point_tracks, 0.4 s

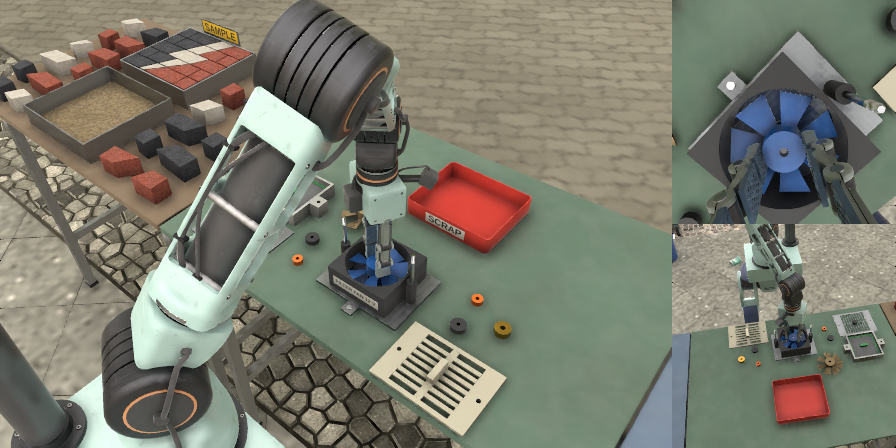R 72 56 1028, 5 73 68, 31 63 -71, 36. Base. Camera 812, -6 -73 -68
0: (376.3, 203.2, 0.947)
1: (371.0, 244.8, 1.048)
2: (382.7, 266.6, 1.008)
base: (0.000, 0.000, 0.000)

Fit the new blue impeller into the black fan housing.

0: (376.4, 208.6, 0.954)
1: (371.7, 250.4, 1.054)
2: (382.1, 270.0, 1.018)
